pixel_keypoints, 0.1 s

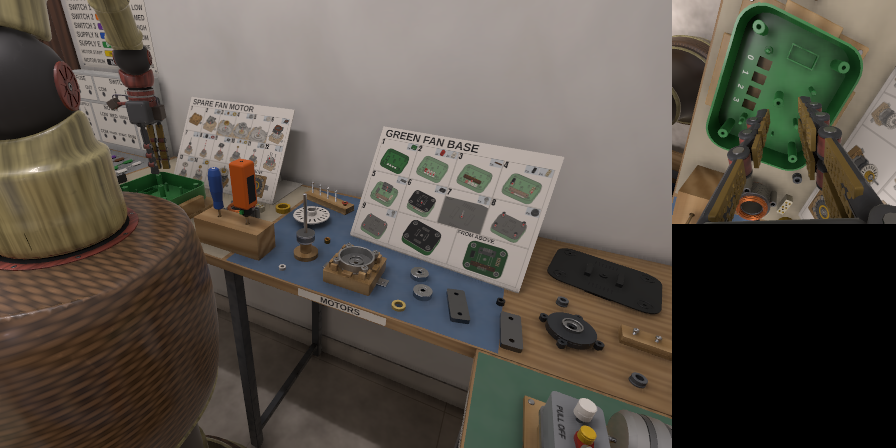R -511 -171 1007, -2 88 48, -1 -48 88, 32. Base. Camera 484, 3 -88 -48

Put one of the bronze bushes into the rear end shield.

R295342518301409518311400517 B500500500
